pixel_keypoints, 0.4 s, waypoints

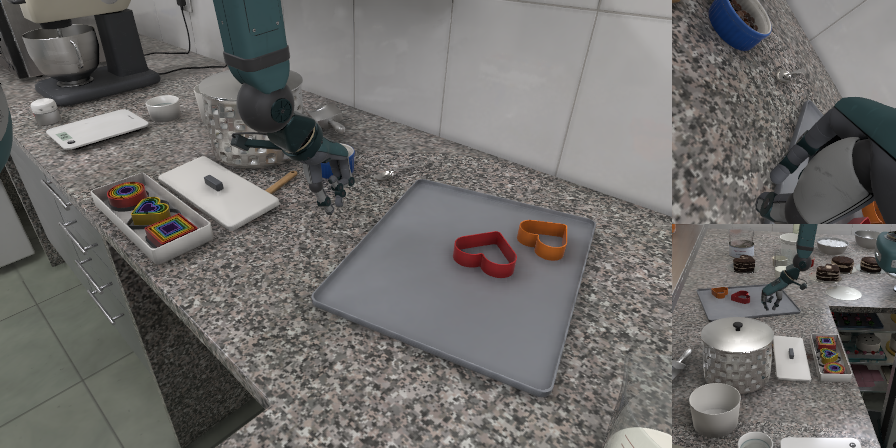R -2 -36 818, 18 87 47, 59 -47 66, 4, tips 16 32 124, 16 58 125, 6 43 73. Base. Camera 498, -3 -83 -56

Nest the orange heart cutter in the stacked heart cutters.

R578375470584485461594474463t500500500i500503500m500500501
